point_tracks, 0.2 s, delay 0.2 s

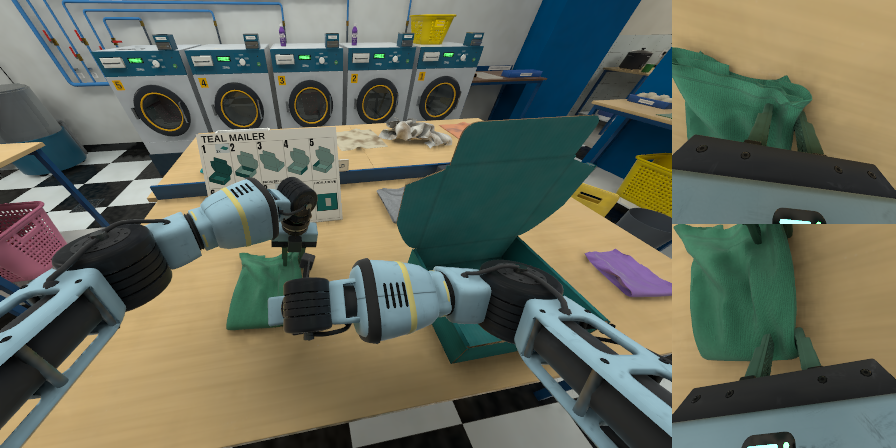R -97 197 513, -26 38 89, 96 -3 30, 31. L -120 103 625, -16 79 60, 97 3 22, 31. Base. Head 0 42. Camera 512, 0 -74 -67
0: (299.2, 306.5, 0.407)
1: (281.4, 310.4, 0.506)
2: (303.8, 307.3, 0.521)
10: (294.1, 226.4, 0.553)
11: (301.2, 259.8, 0.630)
12: (282.6, 260.0, 0.619)
base: (0.000, 0.000, 0.000)
head: (-0.001, 0.734)

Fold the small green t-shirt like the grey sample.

0: (300.2, 306.0, 0.409)
1: (281.6, 310.2, 0.507)
2: (299.4, 307.7, 0.521)
10: (294.7, 227.4, 0.554)
11: (297.4, 260.7, 0.629)
12: (282.7, 260.3, 0.619)
